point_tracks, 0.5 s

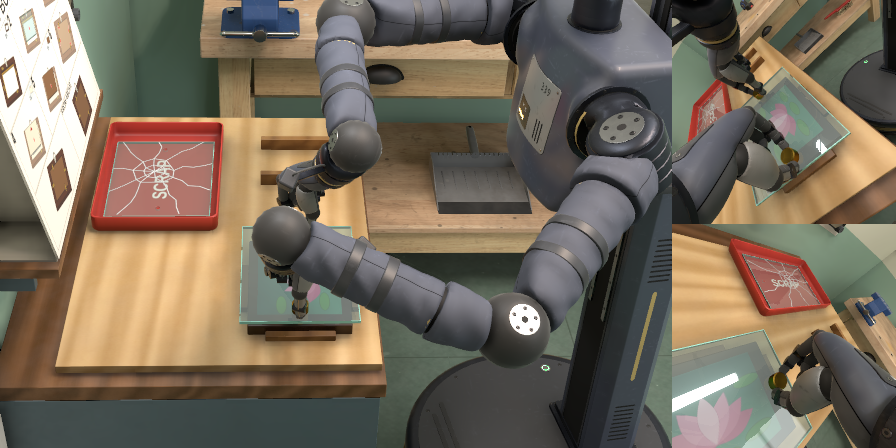R -59 4 1719, -4 80 60, -63 -48 61, 10, tips 12 29 124, 15 64 125, 7 45 63, -10 43 56, -22 42 51. L -50 109 1577, -4 80 60, -8 59 -80, 9, tips 17 -30 124, 15 -65 125, 7 -45 63, -10 -43 56, -22 -42 51. Base. Camera 1092, 3 -80 -59
0: (298.4, 160.2, 1.648)
1: (302.8, 230.3, 1.710)
2: (290.9, 220.8, 1.728)
3: (0.012, 0.029, 0.124)
4: (0.015, 0.064, 0.125)
5: (0.007, 0.045, 0.063)
6: (-0.010, 0.043, 0.056)
7: (-0.022, 0.042, 0.051)
10: (300.7, 232.9, 1.505)
11: (298.1, 307.4, 1.565)
12: (300.3, 293.9, 1.588)
13: (0.017, -0.030, 0.124)
14: (0.015, -0.065, 0.125)
15: (0.007, -0.045, 0.063)
16: (-0.010, -0.043, 0.056)
17: (-0.022, -0.042, 0.051)
base: (0.000, 0.000, 0.000)

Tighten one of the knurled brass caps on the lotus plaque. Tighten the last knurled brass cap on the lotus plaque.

0: (297.6, 159.8, 1.648)
1: (307.7, 225.8, 1.719)
2: (285.5, 224.9, 1.719)
3: (0.013, 0.027, 0.124)
4: (0.015, 0.067, 0.125)
6: (-0.010, 0.044, 0.056)
7: (-0.021, 0.041, 0.051)
10: (301.5, 231.9, 1.506)
11: (308.7, 306.3, 1.567)
12: (291.8, 294.6, 1.586)
13: (0.016, -0.026, 0.124)
14: (0.016, -0.068, 0.125)
15: (0.007, -0.044, 0.063)
16: (-0.010, -0.043, 0.057)
17: (-0.021, -0.042, 0.051)
